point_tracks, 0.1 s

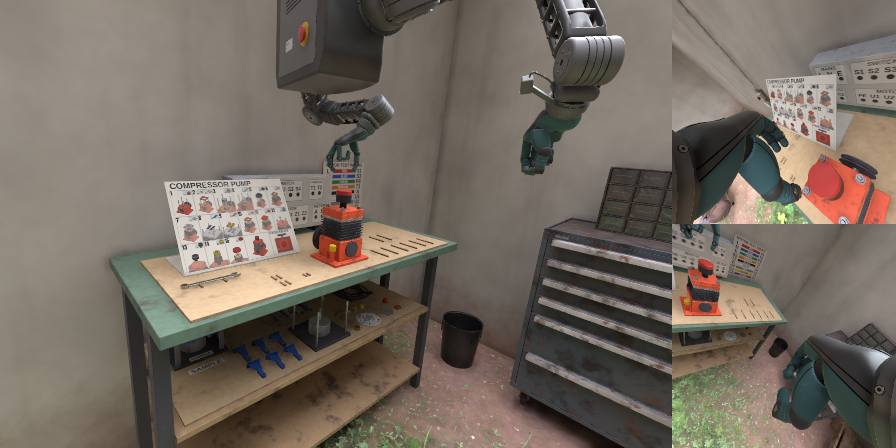R 399 -96 675, -7 97 24, 24 -22 95, 7, tips 17 31 106, 18 62 107, 7 44 74, -10 40 66. L 26 -190 1113, -6 97 24, 97 1 22, 59, tips 15 -10 124, 24 -84 125, 7 -84 125, -10 -40 66. Base. Camera 425, 6 -97 -24
0: (541.8, 115.0, 0.646)
1: (530.9, 176.7, 0.662)
2: (526.8, 175.6, 0.687)
3: (0.017, 0.031, 0.106)
4: (0.018, 0.062, 0.107)
5: (0.007, 0.044, 0.074)
6: (-0.010, 0.040, 0.066)
10: (345.3, 130.3, 1.084)
11: (353.9, 167.5, 1.121)
12: (331.4, 166.4, 1.104)
13: (0.015, -0.010, 0.124)
14: (0.024, -0.084, 0.125)
15: (0.007, -0.084, 0.125)
16: (-0.010, -0.040, 0.066)
base: (0.000, 0.000, 0.000)

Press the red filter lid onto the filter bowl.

0: (541.8, 114.9, 0.646)
1: (530.9, 176.6, 0.662)
2: (526.9, 175.5, 0.687)
5: (0.007, 0.044, 0.073)
10: (344.0, 121.5, 1.052)
11: (352.8, 160.1, 1.089)
12: (329.7, 158.8, 1.072)
15: (0.007, -0.084, 0.126)
16: (-0.010, -0.040, 0.065)
